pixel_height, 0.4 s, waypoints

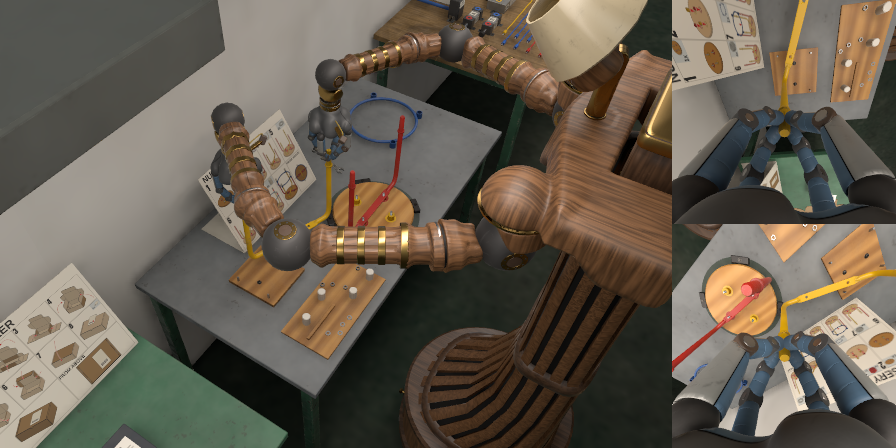R -12 1227 1353, -1 100 0, -90 -1 44, 10, tips 0 -12 178, 12 -1 178, 2 18 179, -16 -2 179. L -258 1228 1165, 1 100 0, 99 -1 12, 11, tips 0 15 179, 14 1 179, 1 -15 178, -16 0 178. Base. Camera 1579, 1 75 66, 100 -1 0

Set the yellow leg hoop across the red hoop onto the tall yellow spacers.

R355151355500530498490t500513492i478502486m495474484r524507485 L257178355501530500489t500484490i476498485m498522486r523500485 B500500500
